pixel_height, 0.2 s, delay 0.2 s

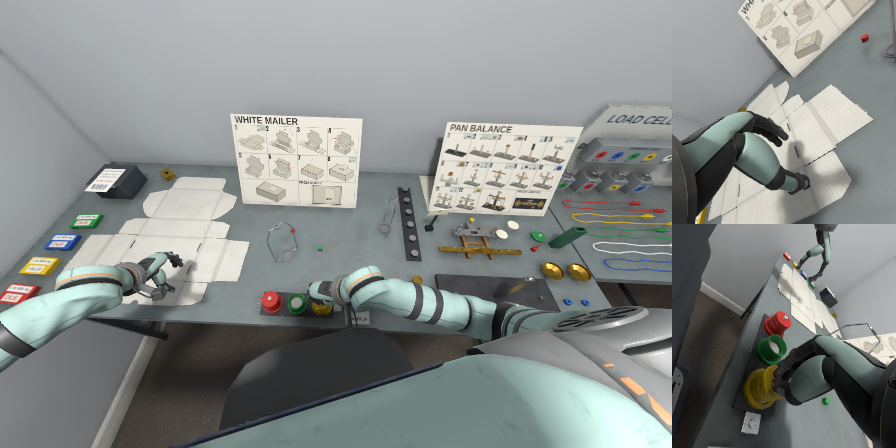R -29 598 178, -1 100 0, -91 -1 41, 1, tips 13 34 101, 17 45 102, 3 49 103. L -402 553 227, 1 100 0, 15 0 -99, 53, tips 12 -6 105, 18 -72 105, 3 -72 105. Base. Head -14 52. Camera 656, 1 82 58, 100 -1 0

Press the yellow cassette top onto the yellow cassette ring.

R323291100501506499511t500490502i500510502m500508501 L174274103500500500501t500500500i501500501m500500500 B500500500 E501500
